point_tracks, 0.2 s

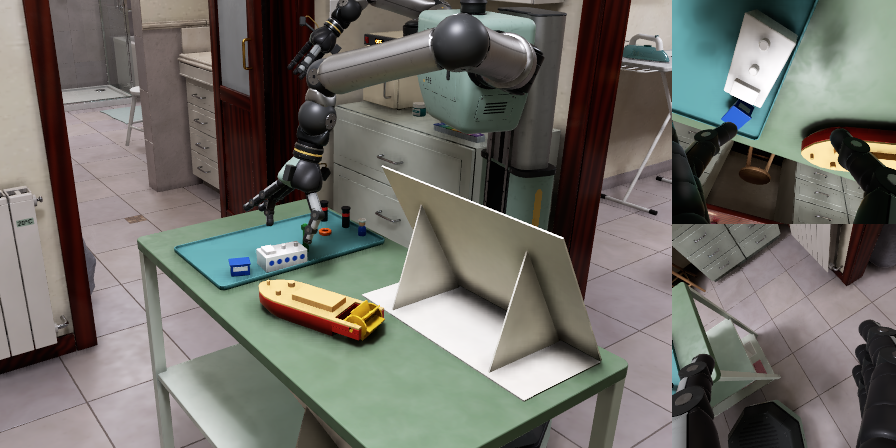R -110 -466 2095, -64 77 5, -14 -18 97, 126, tips 0 -75 145, 23 74 147, 0 74 147, -23 74 147. L -97 6 1435, -26 94 21, 78 33 -53, 85, tips 0 52 145, 23 -101 131, 0 -51 146, -23 -102 130. Base. Camera 654, 1 -93 -37
0: (323.9, 37.4, 2.089)
1: (300.7, 67.6, 2.024)
2: (296.3, 69.2, 2.166)
3: (0.000, -0.075, 0.145)
4: (0.023, 0.074, 0.147)
5: (0.000, 0.074, 0.147)
6: (-0.023, 0.074, 0.147)
10: (302.4, 170.4, 1.409)
11: (307.5, 234.8, 1.407)
12: (269.3, 217.7, 1.463)
13: (0.000, 0.052, 0.145)
14: (0.023, -0.101, 0.131)
15: (0.000, -0.051, 0.146)
16: (-0.023, -0.102, 0.130)
base: (0.000, 0.000, 0.000)

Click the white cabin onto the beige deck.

0: (323.9, 37.5, 2.090)
1: (300.7, 67.6, 2.025)
2: (296.2, 69.3, 2.167)
10: (301.0, 172.3, 1.444)
11: (299.3, 235.2, 1.431)
12: (270.5, 217.6, 1.505)
13: (0.000, 0.053, 0.144)
14: (0.023, -0.103, 0.128)
